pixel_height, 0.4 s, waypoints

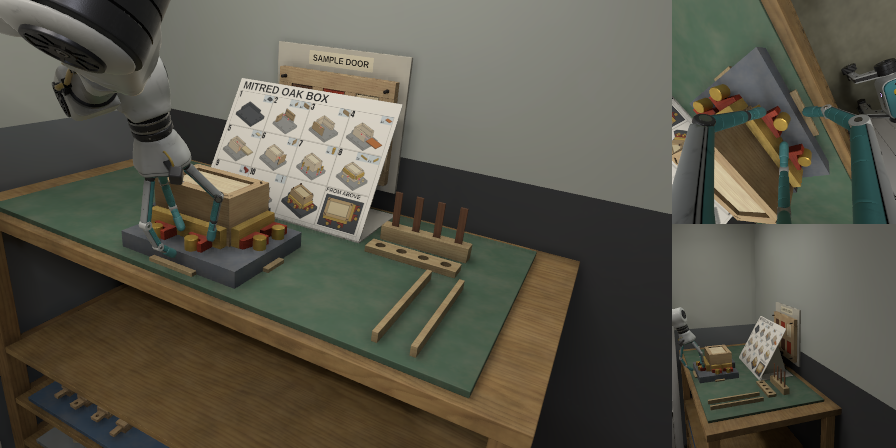R -227 387 819, 14 95 28, -99 15 0, 64, tips 0 -38 199, 34 20 200, -33 19 200. Base. Camera 456, 3 39 92, 100 -8 0

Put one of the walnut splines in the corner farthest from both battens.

R195184157496514505501t500500500i500500500m500500500 B500500500
